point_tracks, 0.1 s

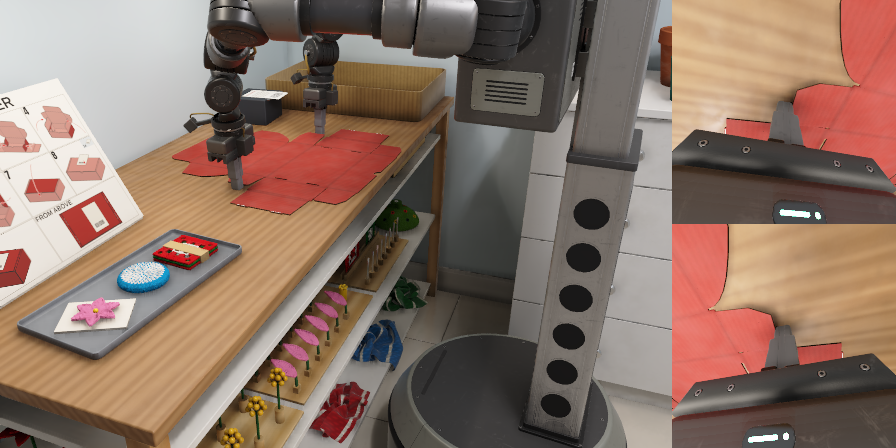R -44 -249 1674, -2 93 37, 43 -33 84, 0. L -215 -88 1348, 5 86 50, 42 -47 77, 0. Base. Camera 1283, -1 -90 -44
0: (319.5, 85.7, 1.629)
1: (317.2, 131.4, 1.666)
2: (320.5, 129.9, 1.682)
10: (228.7, 130.8, 1.288)
11: (238.5, 180.6, 1.356)
12: (233.5, 184.5, 1.340)
base: (0.000, 0.000, 0.000)

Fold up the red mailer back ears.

0: (324.2, 83.3, 1.650)
1: (316.4, 128.1, 1.656)
2: (319.6, 128.7, 1.674)
10: (221.5, 134.0, 1.266)
11: (239.7, 175.1, 1.355)
12: (235.2, 181.1, 1.343)
